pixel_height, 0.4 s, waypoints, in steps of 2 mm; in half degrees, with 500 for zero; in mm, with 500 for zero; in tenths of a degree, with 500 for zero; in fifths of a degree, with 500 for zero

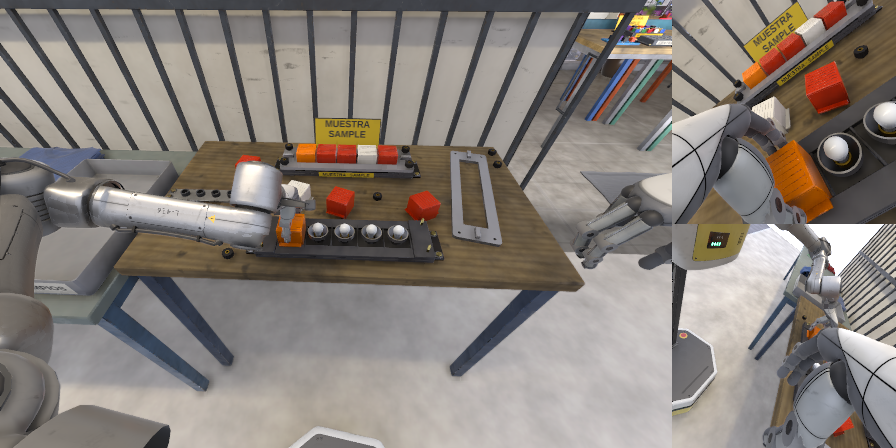R 381 297 218, 0 100 0, -98 0 18, 59, tips 12 13 134, 26 88 135, 7 88 135, -11 44 71. L -111 492 468, 1 100 0, -4 0 -100, 66, tips 12 -8 134, 26 -91 135, 7 -91 135, -11 -47 60. Base. Head 11 46. Camera 1409, 0 72 69, 100 0 0

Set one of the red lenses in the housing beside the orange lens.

R620258556500500500499t500499500i500500500m500500500r499500500 L288213472500500500517t499508500i500490500m500490500r500503510 B500500500
